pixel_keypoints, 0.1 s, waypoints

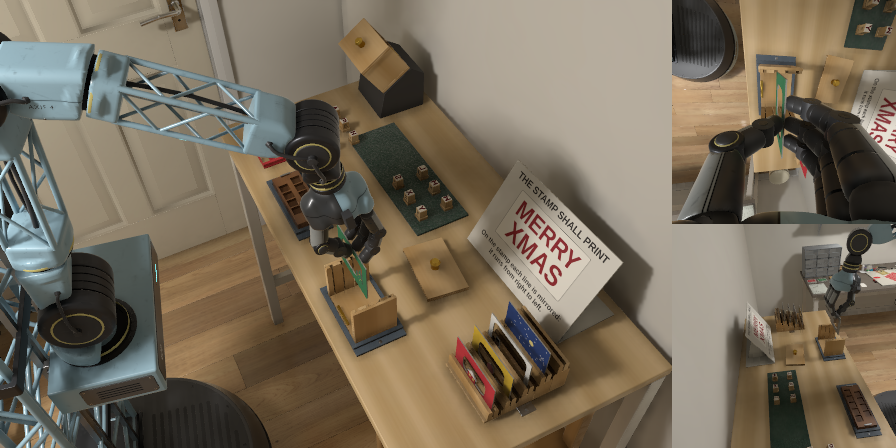R 27 37 1227, 22 59 77, 88 -46 10, 0, tips 0 -12 175, 30 9 178, 0 9 178, -30 9 178. Base. Camera 1163, -7 -66 -75

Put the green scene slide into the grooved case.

R499472504509537504519529504t500506497i500497499m500497499r500498499 B500500500
